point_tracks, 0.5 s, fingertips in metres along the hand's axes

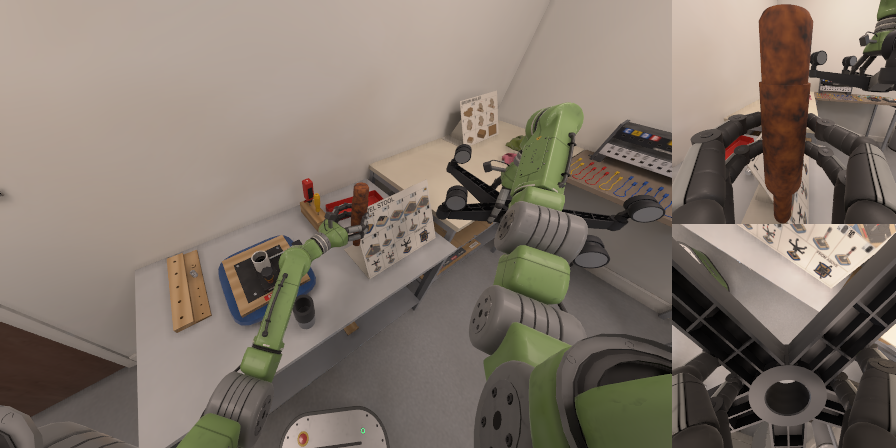R 492 -49 687, 0 70 71, 43 -64 63, 118, tips 17 -64 145, 18 70 144, -18 46 146, -18 -40 146. L 71 -28 718, 70 -51 50, 71 50 -49, 42, tips 18 29 145, 18 -29 145, -18 -29 146, -18 29 145. Base. Camera 1550, 0 -70 -72
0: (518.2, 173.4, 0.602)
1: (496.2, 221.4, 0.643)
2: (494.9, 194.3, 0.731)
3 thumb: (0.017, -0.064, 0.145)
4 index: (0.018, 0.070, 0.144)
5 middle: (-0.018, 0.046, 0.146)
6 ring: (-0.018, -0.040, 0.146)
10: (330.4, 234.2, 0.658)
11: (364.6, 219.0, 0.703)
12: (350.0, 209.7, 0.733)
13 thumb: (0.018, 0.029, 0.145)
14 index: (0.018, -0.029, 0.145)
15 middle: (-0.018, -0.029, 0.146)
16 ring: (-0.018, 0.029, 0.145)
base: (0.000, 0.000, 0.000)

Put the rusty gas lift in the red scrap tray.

0: (518.8, 172.1, 0.598)
1: (497.0, 218.9, 0.645)
2: (495.9, 194.6, 0.722)
3 thumb: (0.019, -0.009, 0.140)
4 index: (0.011, -0.002, 0.138)
5 middle: (-0.022, -0.029, 0.106)
6 ring: (-0.021, 0.029, 0.108)
10: (330.4, 234.1, 0.656)
11: (362.9, 217.7, 0.704)
12: (351.7, 210.6, 0.727)
13 thumb: (0.018, -0.020, 0.115)
14 index: (0.018, 0.033, 0.097)
15 middle: (-0.018, 0.033, 0.097)
16 ring: (-0.018, -0.033, 0.098)
base: (0.003, -0.114, -0.215)
